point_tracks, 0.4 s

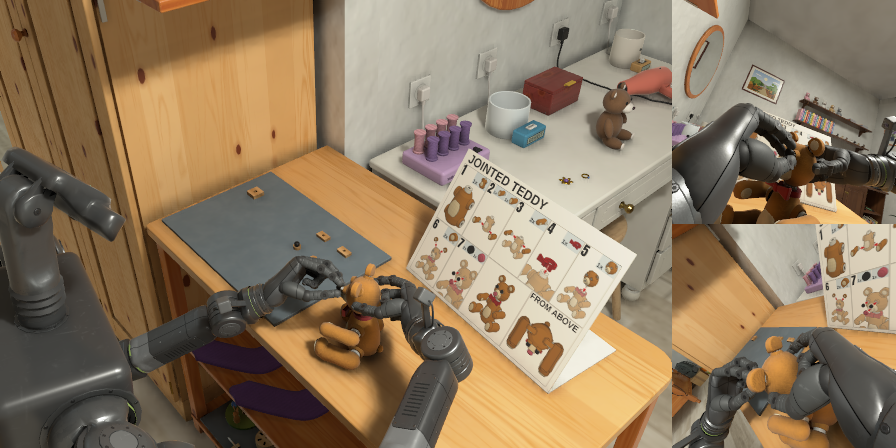R 54 132 1278, -85 -4 52, 46 -54 71, 34, tips 14 19 124, 14 91 124, 6 45 63, -10 43 56, -22 41 51. L -1 116 1290, 94 23 -23, -27 96 -12, 4, tips 15 -36 125, 24 -55 126, 6 -55 126, -10 -43 56, -22 -42 51. Base. Camera 1028, -1 -80 -61
0: (424.8, 301.6, 1.216)
1: (358.1, 304.1, 1.259)
2: (370.6, 286.1, 1.298)
3: (0.014, 0.019, 0.124)
4: (0.014, 0.091, 0.124)
5: (0.006, 0.045, 0.063)
6: (-0.010, 0.043, 0.056)
7: (-0.022, 0.041, 0.051)
10: (274.6, 269.3, 1.318)
11: (332.8, 291.8, 1.289)
12: (336.3, 279.1, 1.291)
13: (0.015, -0.036, 0.125)
14: (0.024, -0.055, 0.126)
15: (0.006, -0.055, 0.126)
16: (-0.010, -0.043, 0.056)
17: (-0.022, -0.042, 0.051)
base: (0.000, 0.000, 0.000)

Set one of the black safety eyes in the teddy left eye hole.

0: (424.3, 301.9, 1.218)
1: (359.6, 301.9, 1.266)
2: (368.6, 289.0, 1.294)
3: (0.016, 0.057, 0.110)
4: (0.021, 0.034, 0.109)
5: (0.006, 0.044, 0.063)
6: (-0.011, 0.043, 0.056)
7: (-0.021, 0.041, 0.051)
10: (276.6, 270.2, 1.316)
11: (335.3, 291.6, 1.287)
12: (338.1, 281.2, 1.290)
13: (0.016, -0.040, 0.123)
14: (0.023, -0.052, 0.124)
15: (0.006, -0.053, 0.125)
16: (-0.010, -0.042, 0.060)
17: (-0.021, -0.040, 0.055)
